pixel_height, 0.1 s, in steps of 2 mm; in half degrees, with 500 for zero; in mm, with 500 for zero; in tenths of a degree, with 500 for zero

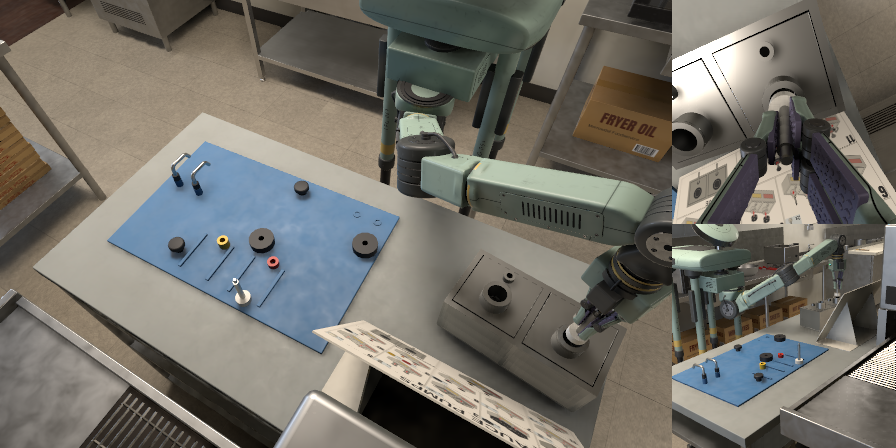R 357 666 284, 0 100 -1, 50 -1 -87, 9. Base. Camera 1774, -4 81 59, 100 5 0

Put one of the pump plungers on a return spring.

R587322551501500500491 B500500500
